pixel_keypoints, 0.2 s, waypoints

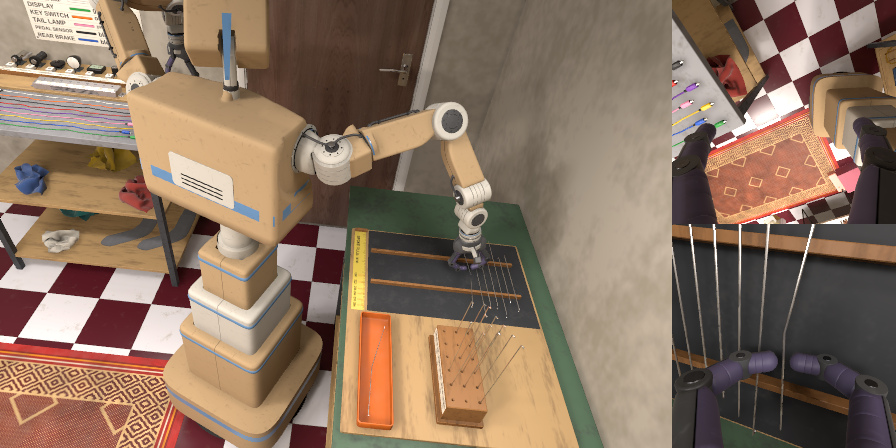R 401 139 1405, 17 71 68, -98 15 9, 10, tips 0 -14 130, 0 13 131. L -534 -495 1627, -9 73 68, 88 37 -29, 126, tips 0 75 146, 0 -74 147. Base. Camera 1030, 9 -73 -68

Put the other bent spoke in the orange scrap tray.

R631526500633565500627568500t500505500i500495500 L343239500 B500500500
